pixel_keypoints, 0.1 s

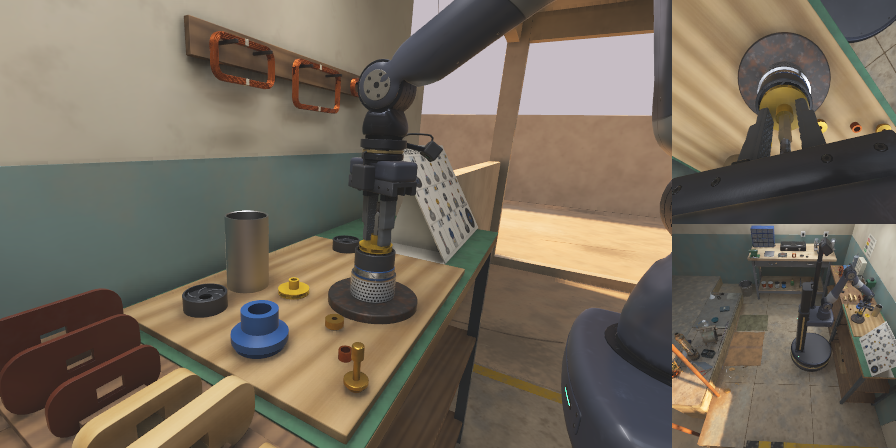R 66 19 557, -4 97 24, 53 23 -82, 28. Base. Camera 281, 4 -97 -25

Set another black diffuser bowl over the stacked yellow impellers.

R546397498532504498550514498 B500500500
